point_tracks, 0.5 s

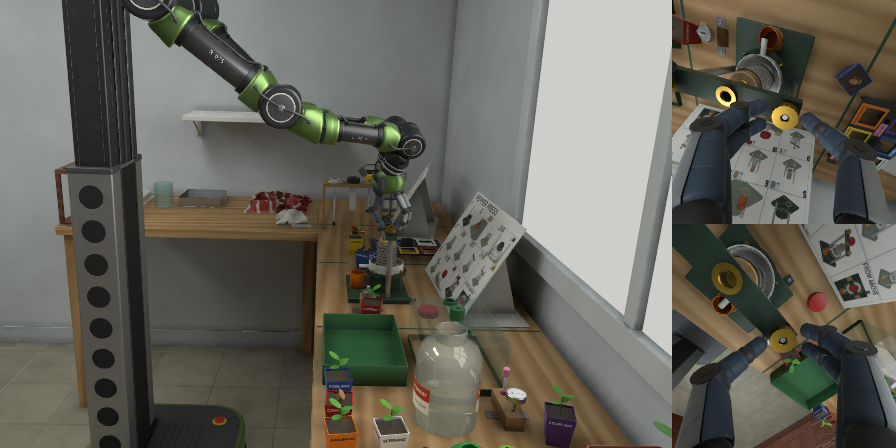R 149 3 1595, 9 98 19, 84 2 -54, 36, tips 0 -27 145, 12 26 147, -12 26 146. L 146 -40 1746, -1 99 12, -15 -12 98, 37, tips 0 27 145, 12 -27 147, -12 -27 147. Base. Camera 1451, 3 -96 -27
0: (386.9, 179.9, 1.572)
1: (381.1, 223.8, 1.610)
2: (399.8, 224.3, 1.580)
3: (0.000, -0.027, 0.145)
4: (0.012, 0.026, 0.147)
5: (-0.012, 0.026, 0.146)
10: (385.5, 168.6, 1.732)
11: (382.4, 208.5, 1.774)
12: (386.9, 210.4, 1.718)
13: (0.000, 0.027, 0.145)
14: (0.012, -0.027, 0.147)
15: (-0.012, -0.027, 0.147)
base: (0.000, 0.000, 0.000)

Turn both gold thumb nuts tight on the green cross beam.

0: (388.6, 181.5, 1.551)
1: (383.0, 227.2, 1.577)
2: (398.0, 221.3, 1.610)
3: (0.000, -0.028, 0.145)
5: (-0.012, 0.026, 0.147)
10: (380.9, 169.4, 1.716)
11: (374.9, 210.2, 1.750)
12: (394.3, 208.9, 1.740)
13: (0.000, 0.028, 0.145)
